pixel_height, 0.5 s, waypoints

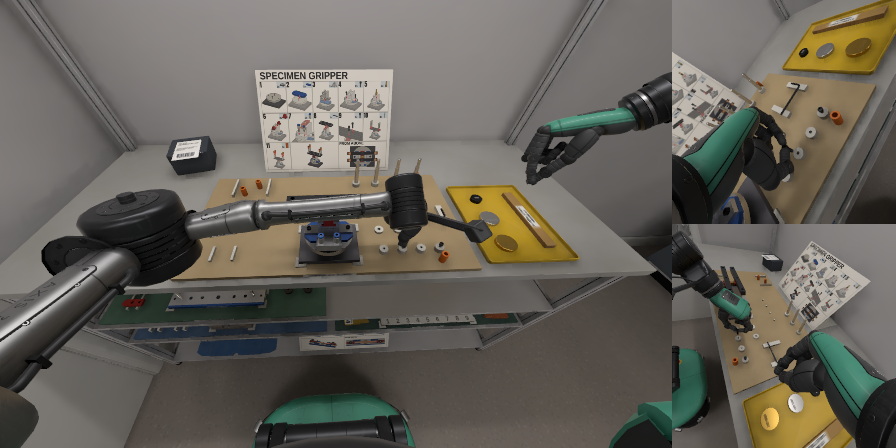R 376 254 349, -23 94 -25, -74 0 67, 0, tips 10 45 123, 21 48 124, 6 44 69, -10 41 61, -21 40 55. L 160 397 317, 1 100 3, -46 4 -89, 0, tips 18 -36 106, 19 -55 108, 6 -45 62, -10 -42 56, -22 -42 51. Base. Head -3 40. Camera 458, 1 74 67, 100 -1 0

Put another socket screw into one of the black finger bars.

R532177204501500500501t502501500i501500500m500500501r500500500l501499501 L413207155500500500500t500494498i501505497m500501501r500500500l501501501 B499500500
